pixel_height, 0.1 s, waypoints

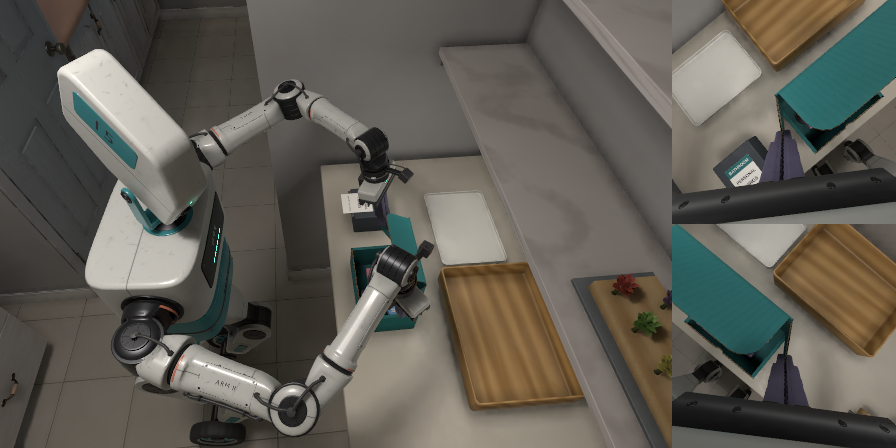R 162 915 436, 18 98 13, 60 0 -80, 2. L 136 916 697, 19 98 -9, -44 0 -90, 2. Base. Camera 1089, 1 80 60, 100 -1 0

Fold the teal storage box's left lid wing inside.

R395305169501526497498 L380225168500474496498 B500500500
